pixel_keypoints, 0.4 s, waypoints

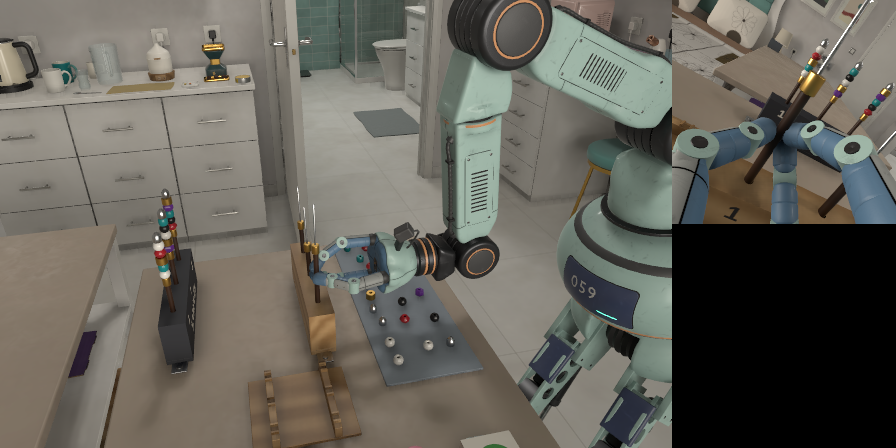R -25 73 786, -96 13 -23, -26 -46 85, 4, tips 0 -15 147, 6 4 146, -6 4 146. Base. Camera 562, -3 -88 -48

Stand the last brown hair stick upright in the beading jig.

R556567510485590513482579508t500509496i490493494m510493494
